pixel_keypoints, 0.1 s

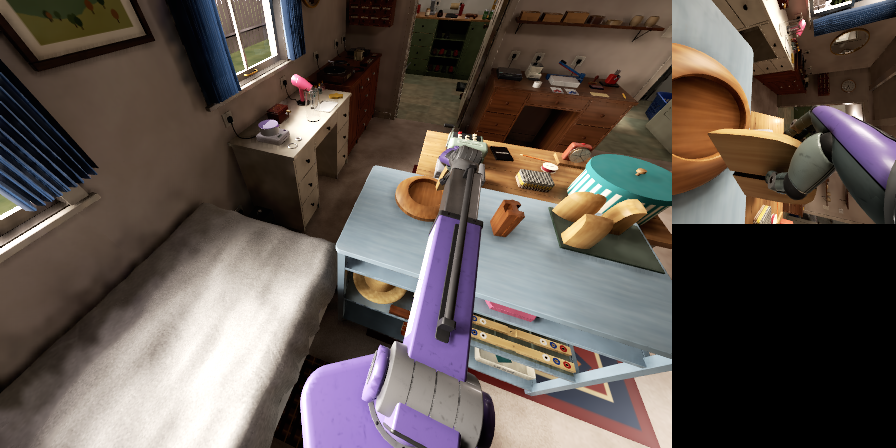R 462 -219 939, 58 27 77, -38 -75 55, 44, tips 14 16 122, 20 74 123, 4 77 123, -12 75 119, -28 72 108. Base. Head -12 49. Camera 755, 0 -66 -75

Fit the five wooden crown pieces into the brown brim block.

R594388559608420544603408536t500531491i499483497m500490498r501495499l500500500 B500500500
